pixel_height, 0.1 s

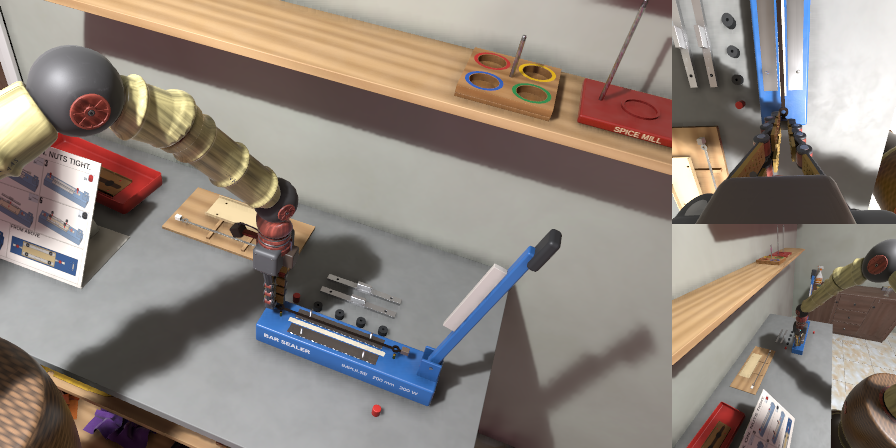R -46 969 802, 0 100 0, -35 0 -94, 11. Base. Camera 1081, 6 68 73, 100 -9 0

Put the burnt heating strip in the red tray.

R264288127499483500490 B500500500
